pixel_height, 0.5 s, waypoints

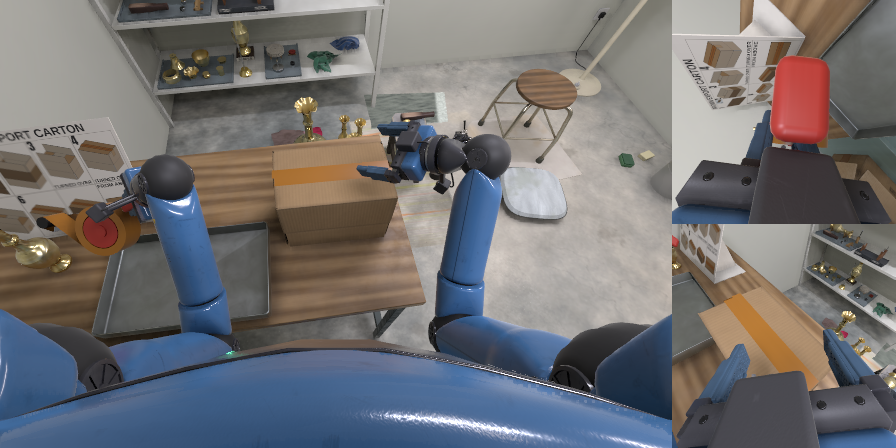R 82 496 441, -72 48 50, 44 -25 86, 94. L -424 548 342, -70 68 22, 32 57 -76, 26. Base. Head 0 62. Camera 806, 0 88 47, 100 0 0

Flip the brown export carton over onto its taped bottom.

R410157217478453495500 L085258171458504504474 B500500500
